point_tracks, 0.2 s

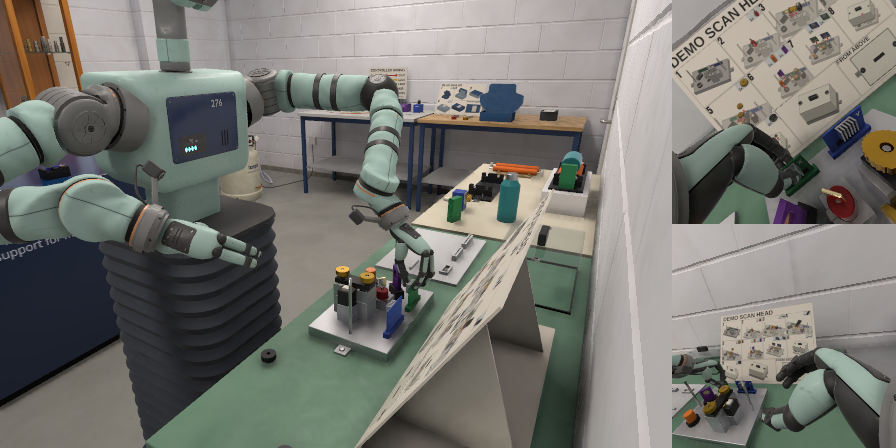R -136 43 619, 55 30 78, 75 23 -62, 35, tips 13 15 104, 20 63 105, 6 63 105. L 145 113 816, -6 97 22, -86 -17 49, 6, tips 13 -30 104, 18 -48 105, 4 -49 105. Base. Camera 469, -2 -93 -36
0: (172.2, 227.8, 0.526)
1: (230.5, 247.1, 0.637)
2: (253.9, 257.4, 0.602)
3: (0.013, 0.015, 0.104)
4: (0.020, 0.063, 0.105)
5: (0.006, 0.063, 0.105)
10: (416.8, 221.1, 0.790)
11: (403.9, 280.3, 0.822)
12: (416.4, 283.4, 0.810)
13: (0.013, -0.030, 0.104)
14: (0.018, -0.048, 0.105)
15: (0.004, -0.049, 0.105)
base: (0.000, 0.000, 0.000)

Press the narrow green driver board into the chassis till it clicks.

0: (172.1, 227.7, 0.526)
1: (230.4, 247.0, 0.637)
2: (253.7, 257.2, 0.603)
4: (0.020, 0.064, 0.105)
10: (416.8, 220.4, 0.789)
11: (405.2, 280.0, 0.820)
12: (415.1, 282.4, 0.811)
13: (0.017, -0.060, 0.089)
14: (0.017, -0.027, 0.095)
15: (0.004, -0.038, 0.100)
